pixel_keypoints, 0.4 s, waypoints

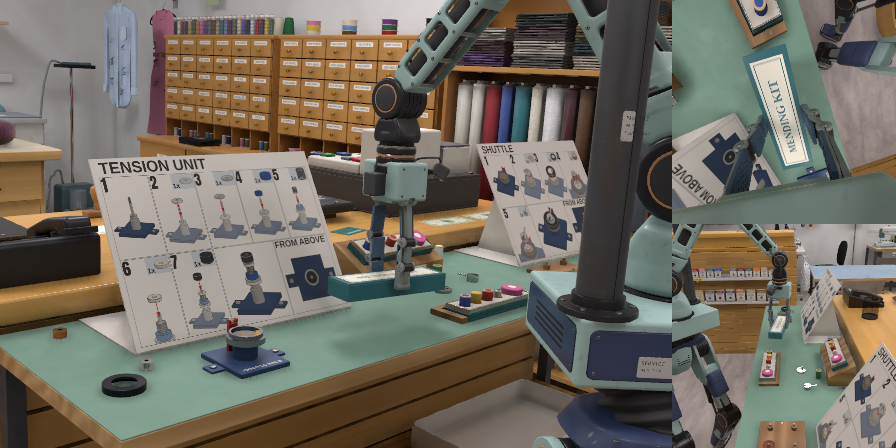R 87 79 1271, -5 99 15, 56 15 -81, 56. Base. Camera 410, 5 -98 -19

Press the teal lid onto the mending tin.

R618454573603553560631559573
